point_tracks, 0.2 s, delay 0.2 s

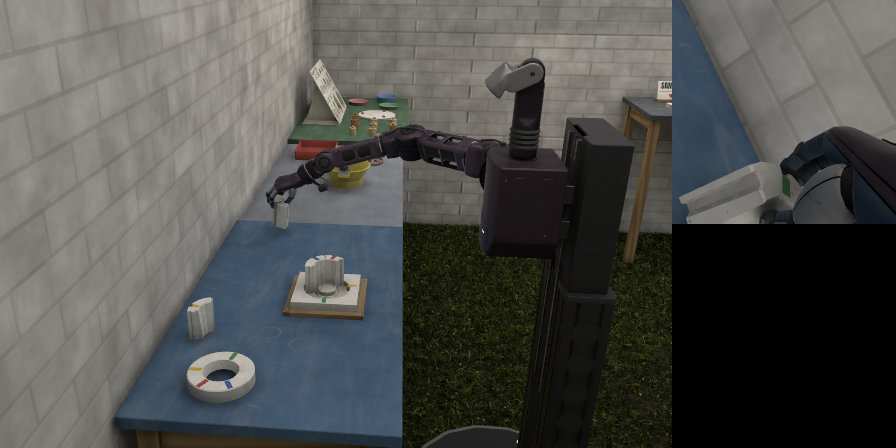R -173 -58 1990, -31 77 55, -93 -14 -33, 22, tips 12 27 105, 19 60 105, 3 61 104, -8 34 55, -18 33 50. Base. Camera 807, 0 -92 -39
0: (289.3, 172.2, 1.923)
1: (285.1, 205.1, 1.997)
2: (272.1, 203.0, 1.983)
3: (0.012, 0.027, 0.105)
4: (0.019, 0.060, 0.105)
5: (0.003, 0.061, 0.104)
6: (-0.008, 0.034, 0.055)
7: (-0.018, 0.033, 0.050)
base: (0.000, 0.000, 0.000)

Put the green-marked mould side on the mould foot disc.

0: (289.3, 171.7, 1.922)
1: (282.7, 204.3, 1.993)
2: (274.3, 202.9, 1.984)
3: (0.013, 0.044, 0.100)
4: (0.018, 0.053, 0.103)
5: (0.004, 0.053, 0.102)
7: (-0.017, 0.033, 0.050)
